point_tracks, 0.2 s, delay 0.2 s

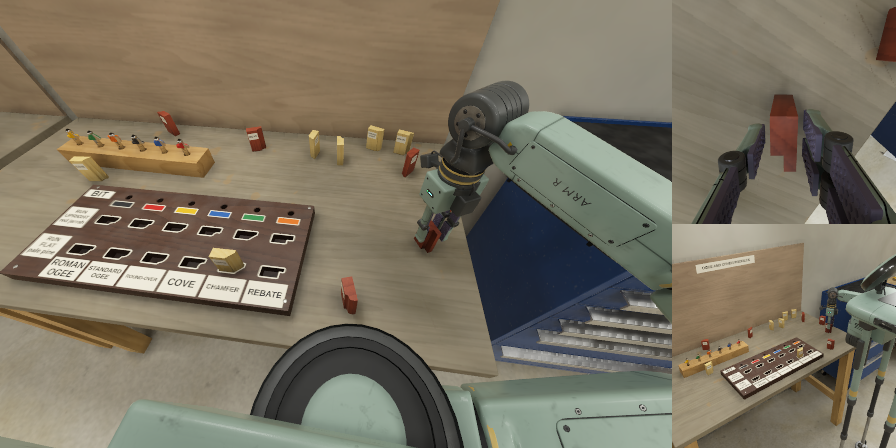R 195 14 512, 1 63 78, 94 -26 20, 32. Base. Head 9 52. Camera 470, 0 -62 -78
0: (451.0, 186.6, 0.418)
1: (419.0, 233.3, 0.507)
2: (441.1, 226.5, 0.517)
base: (0.000, 0.000, 0.000)
head: (0.150, 0.900)

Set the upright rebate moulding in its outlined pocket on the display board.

0: (450.1, 188.1, 0.421)
1: (425.3, 232.1, 0.513)
2: (433.8, 229.4, 0.517)
